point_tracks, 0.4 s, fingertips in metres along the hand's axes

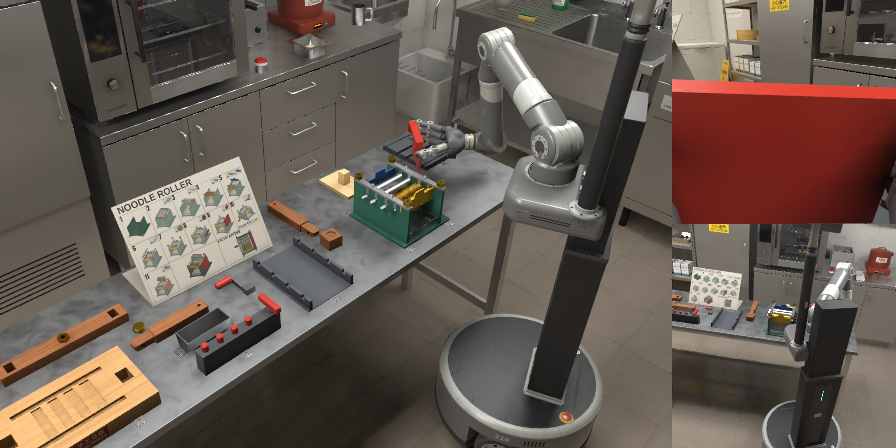R 289 -298 2324, -100 -1 0, 0 -54 84, 152, tips 0 -102 170, 30 98 174, 0 97 174, -30 97 174. Base. Camera 2115, 1 -81 -59
0: (448.1, 140.9, 2.324)
1: (417.4, 151.3, 2.251)
2: (412.6, 130.4, 2.396)
3 thumb: (0.000, -0.102, 0.170)
4 index: (0.030, 0.098, 0.174)
5 middle: (0.000, 0.097, 0.174)
6 ring: (-0.030, 0.097, 0.174)
base: (0.000, 0.000, 0.000)

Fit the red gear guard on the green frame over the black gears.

0: (450.5, 147.6, 2.289)
1: (429.7, 162.5, 2.189)
2: (409.8, 141.6, 2.327)
3 thumb: (0.000, -0.085, 0.177)
4 index: (0.030, 0.087, 0.178)
5 middle: (0.000, 0.087, 0.178)
6 ring: (-0.030, 0.088, 0.178)
